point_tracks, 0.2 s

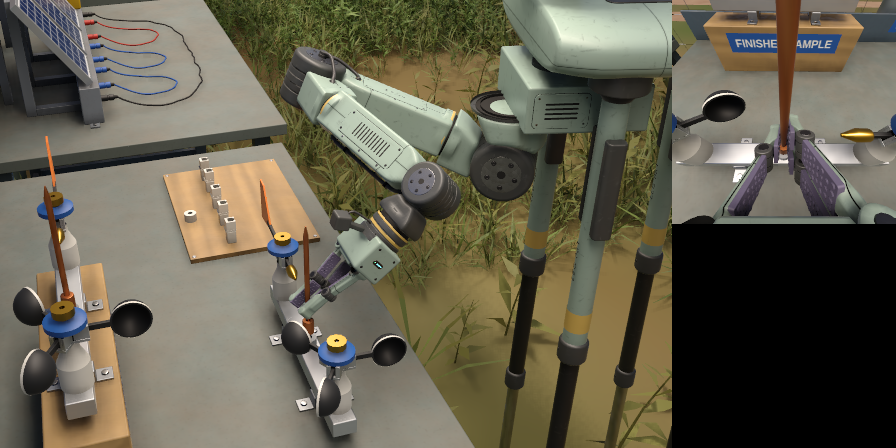R -41 119 1270, -73 68 13, -30 -49 82, 7. Base. Camera 859, -1 -86 -51
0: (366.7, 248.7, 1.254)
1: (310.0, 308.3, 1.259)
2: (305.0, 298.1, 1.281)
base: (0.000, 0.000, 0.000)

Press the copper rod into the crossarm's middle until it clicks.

0: (366.8, 249.6, 1.255)
1: (309.5, 307.9, 1.262)
2: (305.7, 300.1, 1.279)
